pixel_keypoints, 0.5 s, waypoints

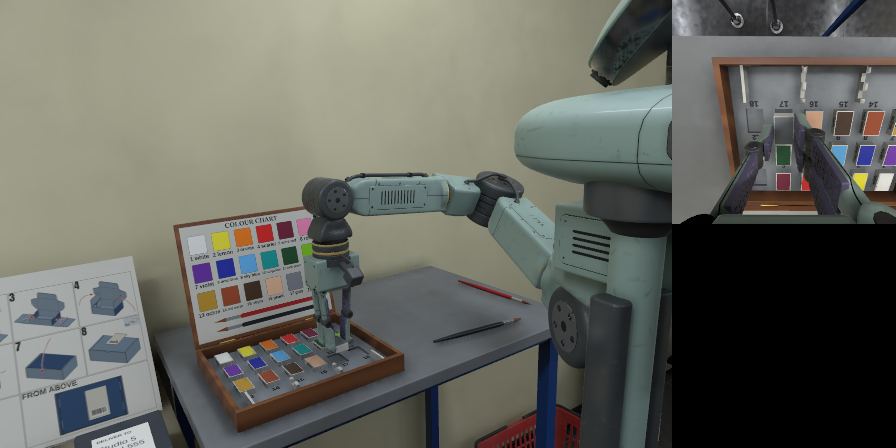R 0 197 834, 6 98 20, -87 15 -48, 24. Base. Camera 422, -6 -98 -20

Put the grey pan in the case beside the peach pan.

R496574503507666500491673506 B500500500
